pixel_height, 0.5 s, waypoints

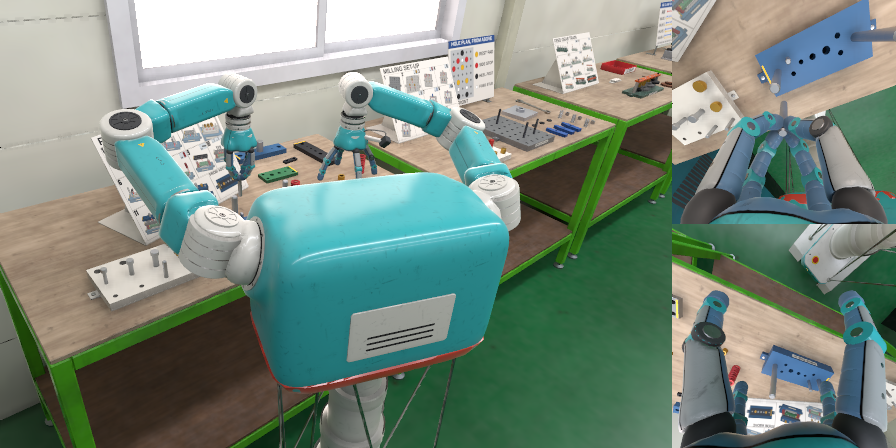R 71 575 1171, 0 100 0, -94 0 -35, 126, tips 0 -73 123, 72 0 123, 0 72 123, -72 0 123. L -198 590 1157, 0 100 -1, 48 1 88, 4, tips 0 8 122, 9 0 123, 0 -9 123, -8 0 123. Base. Camera 801, 4 53 85, 100 -7 0

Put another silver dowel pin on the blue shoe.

R347172227500500500500 L247186166501500500496t500486491i476500484m501522485r523500485 B500500500
